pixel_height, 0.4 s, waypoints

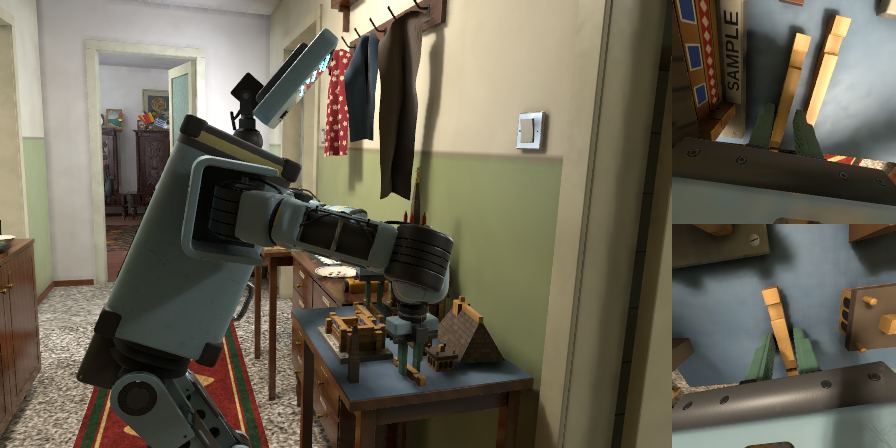R 183 499 1079, 0 100 0, 92 0 39, 25. L 132 479 1501, 0 100 0, -97 0 -23, 25. Base. Camera 517, 0 16 99, 100 -3 0

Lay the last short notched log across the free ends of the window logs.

R409369014500500500475 L373301037
